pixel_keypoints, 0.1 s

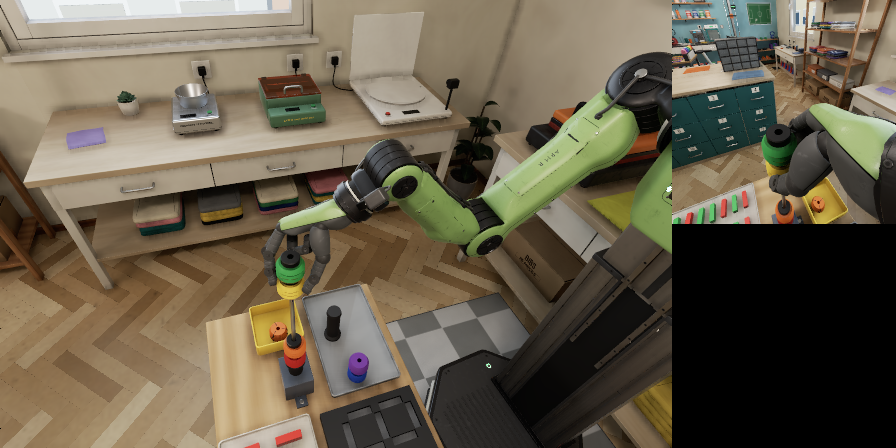R -68 85 569, -23 96 18, -94 -27 20, 35, tips 14 21 124, 24 71 125, 6 72 125, -10 43 55. Base. Camera 815, 5 -72 -69

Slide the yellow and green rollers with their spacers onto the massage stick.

R472486530467602532443590526t501514497i499493498m500493498r500500500 B500500500
